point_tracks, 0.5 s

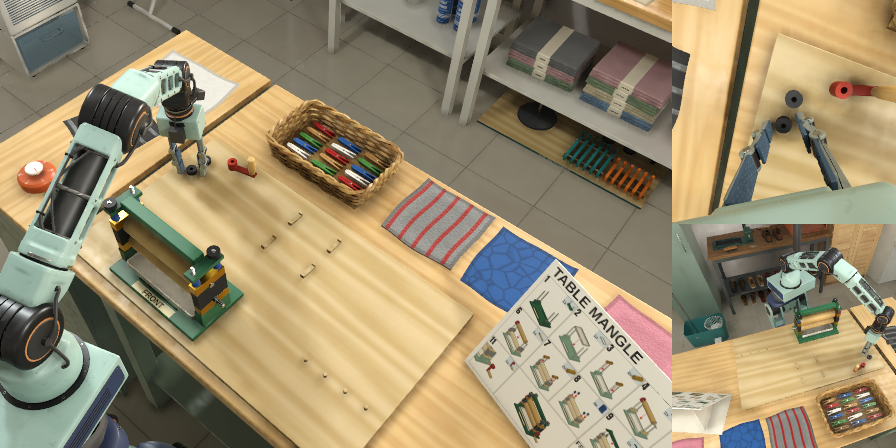R -355 -142 1638, -3 62 79, 99 11 -5, 43. Base. Camera 1253, 3 -61 -79
0: (182.7, 129.8, 1.544)
1: (177.6, 163.9, 1.640)
2: (202.8, 166.6, 1.636)
base: (0.000, 0.000, 0.000)

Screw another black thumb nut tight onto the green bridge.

0: (182.7, 129.8, 1.544)
1: (182.2, 164.4, 1.639)
2: (198.2, 166.1, 1.637)
